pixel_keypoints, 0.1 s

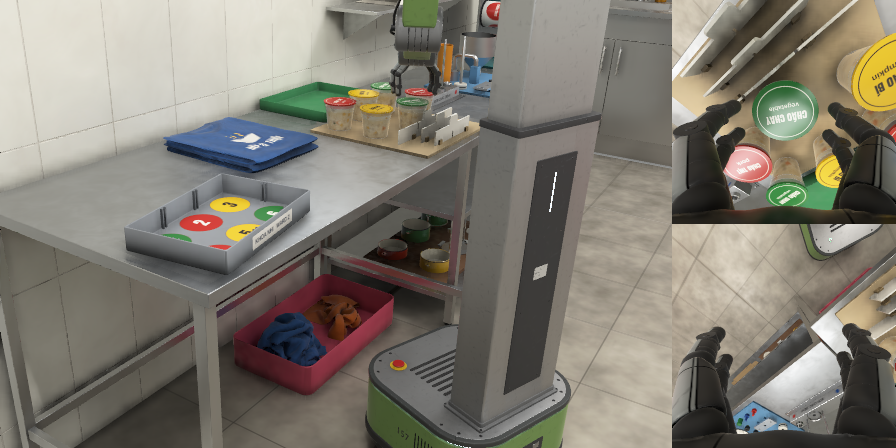R 614 -493 2145, -2 91 40, -98 7 -21, 126, tips 18 -74 147, 18 74 147, -18 74 147, -18 -74 147. L 231 -394 2100, -3 92 40, -96 9 -26, 97, tips 18 57 147, 18 -56 147, -18 -56 147, -18 57 147. Base. Camera 610, 2 -91 -40

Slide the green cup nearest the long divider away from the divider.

R708192500i500500500m500500500 L579238502556301499594297504t500500500i500500500m500500500r500500500 B500500500
